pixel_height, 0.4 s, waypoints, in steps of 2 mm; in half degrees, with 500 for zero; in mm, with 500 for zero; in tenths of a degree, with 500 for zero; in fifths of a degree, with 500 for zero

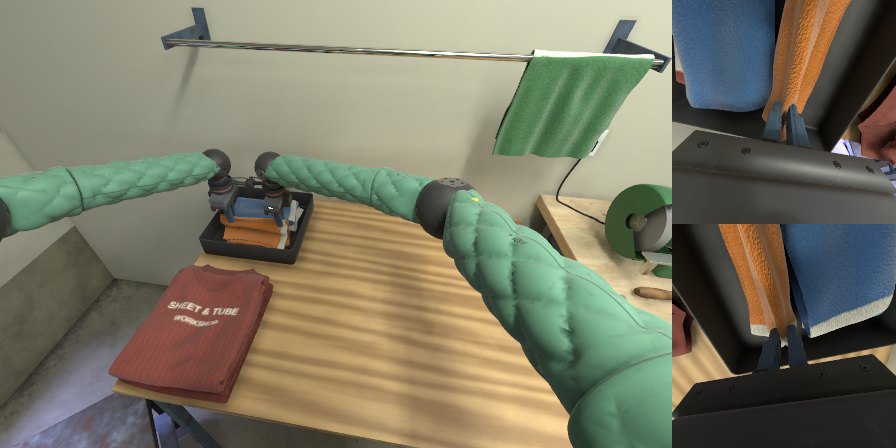R -179 663 758, 1 100 5, 15 -5 99, 11. L -344 666 778, 0 100 6, -14 5 -99, 8. Base. Head 0 41. Camera 1532, 0 67 75, 100 0 0

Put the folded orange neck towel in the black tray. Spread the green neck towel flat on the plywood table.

R268207490503500499496 L214201489503500500497 B500500500 E501500
